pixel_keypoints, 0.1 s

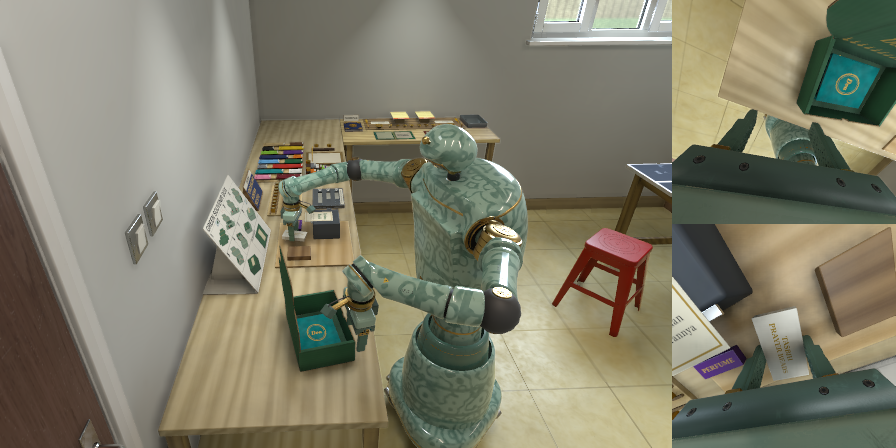R -170 42 1815, 1 86 51, -19 50 -84, 50. L 50 277 1130, -4 77 63, -27 -62 74, 72. Base. Camera 990, 0 -86 -50

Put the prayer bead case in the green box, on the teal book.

R455464491459498488455510494 L522615500513640500524684500 B500500500
